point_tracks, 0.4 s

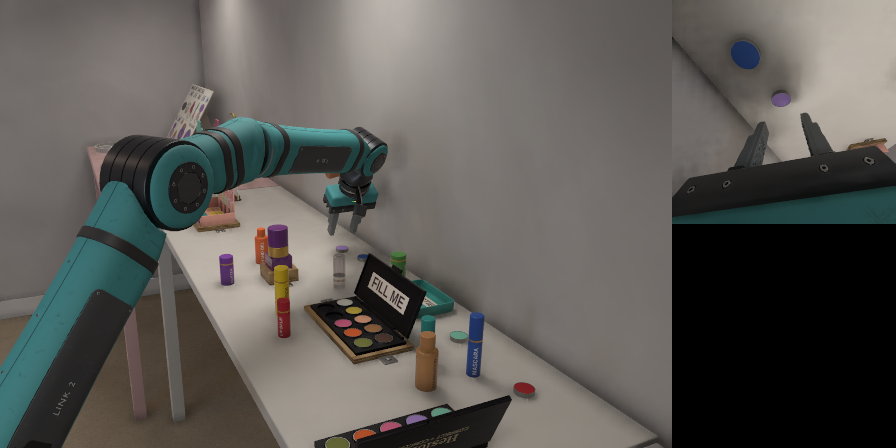R 15 9 1428, -18 71 68, -92 12 -37, 46. Camera 492, 0 -95 -30
0: (351.9, 188.2, 1.347)
1: (354.4, 225.1, 1.440)
2: (328.6, 228.5, 1.416)

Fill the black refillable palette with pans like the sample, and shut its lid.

0: (351.9, 189.3, 1.348)
1: (354.4, 226.3, 1.441)
2: (328.6, 229.7, 1.416)
